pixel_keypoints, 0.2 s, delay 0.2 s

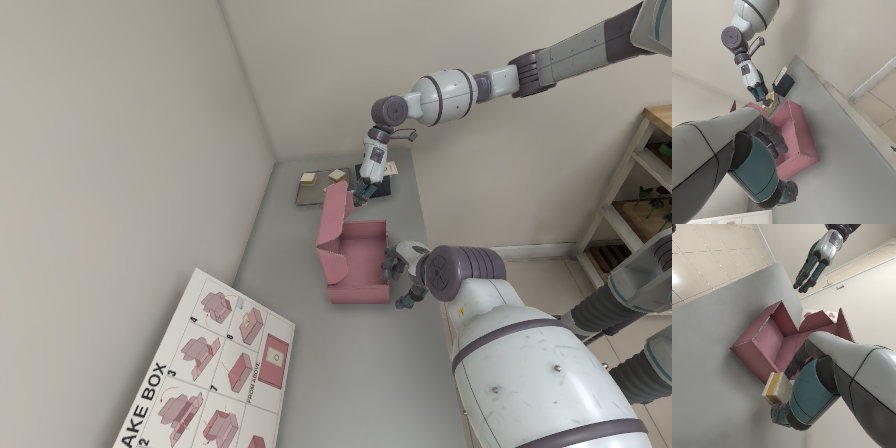R 70 -89 966, -36 60 72, -15 72 -68, 26, tips 21 25 153, 22 89 155, 9 54 86. L 134 138 692, -26 67 69, 11 73 -67, 50, tips 22 -23 153, 30 -93 154, 6 -93 154. Base. Camera 1549, -17 -70 -69

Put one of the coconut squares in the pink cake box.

R552437429533476429532488437t500504499i500496499m500500500 L584543500564616497555571503t500500500i500500500m500500500 B500500500
